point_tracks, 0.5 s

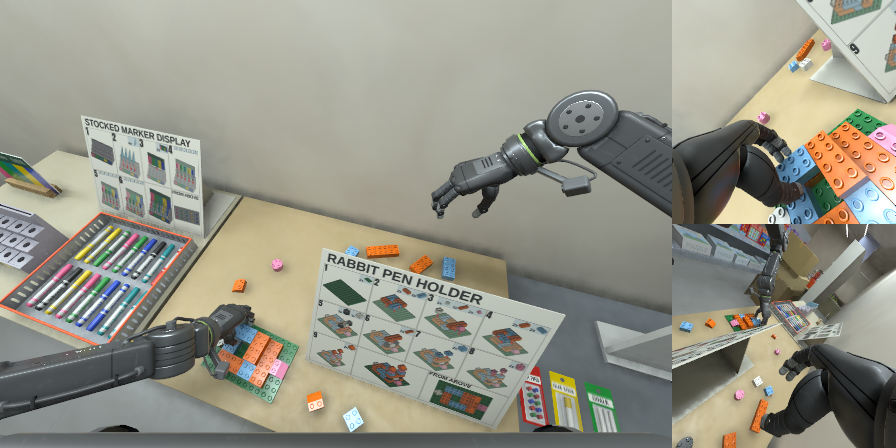R 222 -22 489, 0 62 78, -100 -6 4, 51, tips 13 8 105, 20 71 105, 6 71 105, -8 34 55, -18 33 50. L -219 249 632, 1 63 78, -38 72 -58, 33, tips 12 -16 104, 20 -62 105, 5 -62 105, -8 -36 47, -18 -35 43. Base. Head 0 52. Camera 703, 0 -62 -78
0: (486.8, 156.9, 0.395)
1: (477.7, 211.9, 0.488)
2: (437.6, 209.7, 0.491)
3: (0.013, 0.008, 0.105)
4: (0.020, 0.071, 0.105)
5: (0.006, 0.071, 0.105)
6: (-0.008, 0.034, 0.055)
7: (-0.018, 0.033, 0.050)
10: (224.7, 310.5, 0.539)
11: (234.5, 340.8, 0.617)
12: (247.9, 319.1, 0.648)
13: (0.012, -0.016, 0.104)
14: (0.020, -0.062, 0.105)
15: (0.005, -0.062, 0.105)
16: (-0.008, -0.036, 0.047)
17: (-0.018, -0.035, 0.043)
base: (0.000, 0.000, 0.000)
head: (0.000, 0.900)

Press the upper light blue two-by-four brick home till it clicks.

0: (486.8, 156.9, 0.395)
1: (477.8, 211.9, 0.488)
2: (437.6, 209.8, 0.491)
4: (0.020, 0.072, 0.105)
6: (-0.008, 0.034, 0.056)
7: (-0.018, 0.033, 0.049)
10: (216.2, 314.9, 0.511)
11: (221.9, 353.2, 0.578)
12: (242.1, 323.3, 0.622)
13: (0.012, -0.007, 0.105)
14: (0.020, -0.071, 0.105)
15: (0.005, -0.071, 0.105)
16: (-0.008, -0.034, 0.052)
17: (-0.018, -0.033, 0.048)
head: (0.003, 0.903)
